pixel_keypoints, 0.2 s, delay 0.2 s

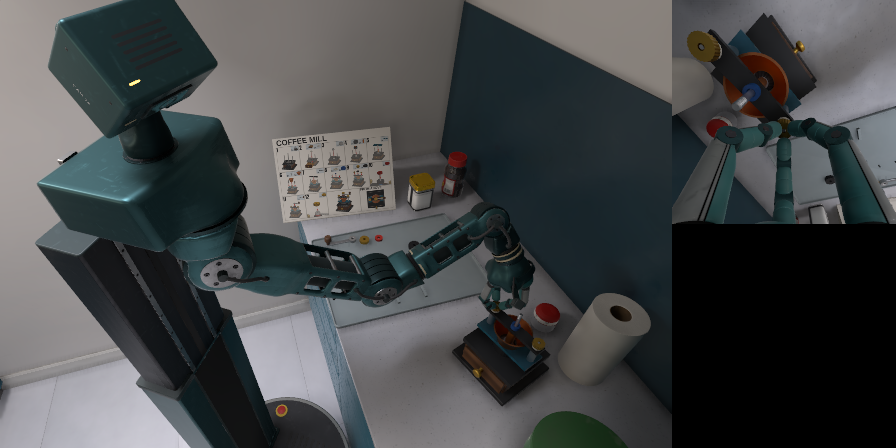R 384 186 949, 6 73 69, -79 -39 48, 11, tips 0 -12 150, 12 7 151, -14 8 151. Base. Camera 991, -4 -73 -68

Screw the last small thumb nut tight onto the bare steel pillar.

R672567504664619505655613500t500508496i485491492m515491492 B500500500
